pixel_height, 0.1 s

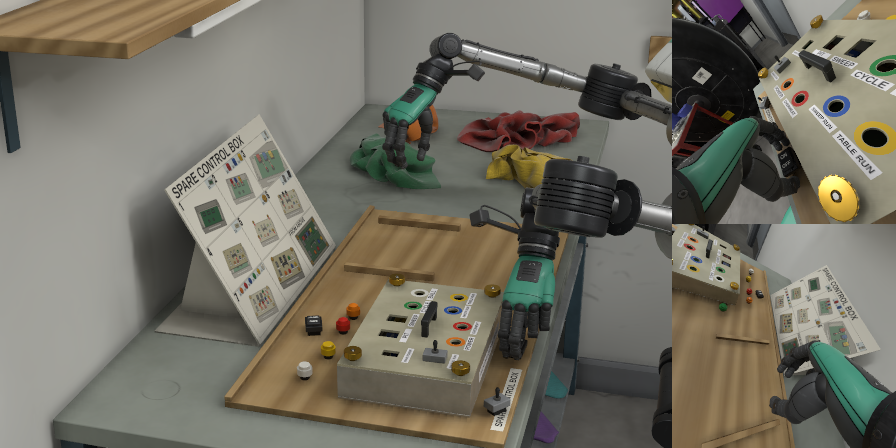R 131 713 2038, 0 100 1, -77 1 -63, 37, tips 15 21 124, 23 72 125, 6 73 125, -10 40 66, -21 39 60. L 272 863 1573, 1 100 0, 36 0 93, 48, tips 15 -16 125, 24 -78 125, 7 -79 126, -10 -40 66, -21 -40 59. Base. Camera 898, -1 38 92, 100 2 0

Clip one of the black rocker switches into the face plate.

R410157185500500500501t500500500i500500500m500501500r500500500l500500499 L516341034500500500492t500493500i500505500m500506500r500500499l501500500 B500500500
